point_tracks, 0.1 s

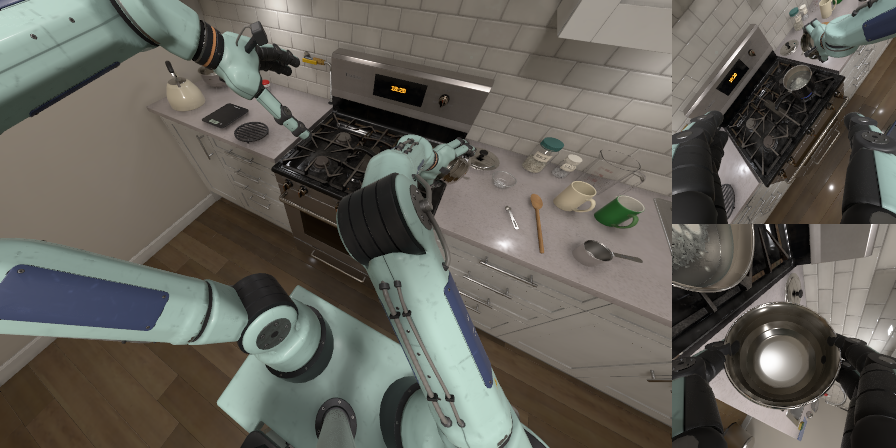R 394 -194 762, 73 -7 68, 46 -69 -56, 113, tips 0 -70 177, 15 67 178, -15 63 178. L -92 -290 514, 62 -1 79, 23 96 -17, 152, tips 0 92 177, 15 -91 178, -15 -91 178. Camera 705, 0 -58 -82
0: (436.0, 161.8, 0.680)
1: (436.9, 181.4, 0.799)
2: (466.3, 148.8, 0.725)
3: (0.000, -0.070, 0.177)
4: (0.015, 0.067, 0.178)
5: (-0.015, 0.063, 0.178)
10: (246.3, 68.9, 0.420)
11: (302.5, 130.2, 0.500)
12: (287.7, 65.2, 0.528)
13: (0.000, 0.092, 0.177)
14: (0.015, -0.091, 0.178)
15: (-0.015, -0.091, 0.178)

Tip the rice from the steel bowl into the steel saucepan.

0: (445.7, 166.5, 0.671)
1: (441.4, 183.2, 0.794)
2: (472.1, 158.1, 0.728)
3: (0.000, -0.049, 0.178)
4: (0.015, 0.046, 0.178)
5: (-0.015, 0.044, 0.178)
10: (246.2, 68.8, 0.419)
11: (302.4, 130.1, 0.499)
12: (287.6, 65.1, 0.528)
